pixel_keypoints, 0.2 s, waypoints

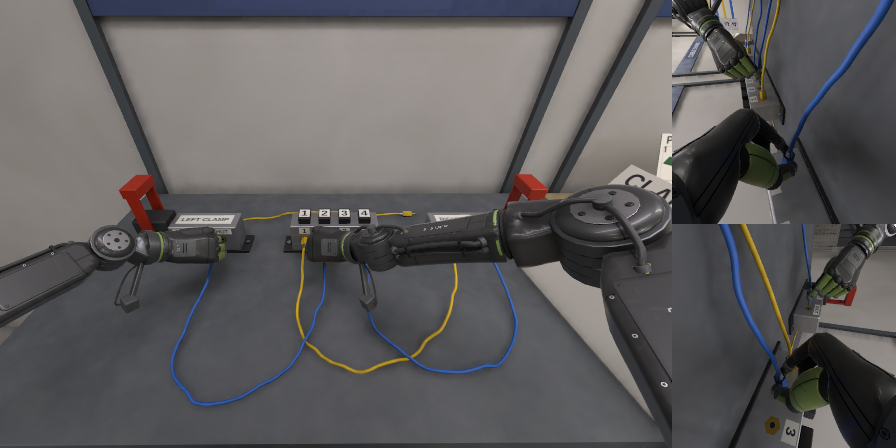R -26 64 707, 0 3 100, -100 0 0, 3, tips 16 35 124, 16 60 125, 7 45 62, -10 43 55, -22 42 51. L -287 66 700, 0 4 100, -100 -1 0, 3, tips 16 -33 124, 16 -59 126, 7 -45 63, -10 -43 56, -22 -42 50. Base. Head 0 37. Camera 531, 0 -79 -61

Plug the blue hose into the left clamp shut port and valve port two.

R485541508491537506485537506t501514495i502486495m500500500r500500500l501498502 L357542507378538506384538506t500485495i502514495m500501501r500501500l501501501 B500500500 E496501
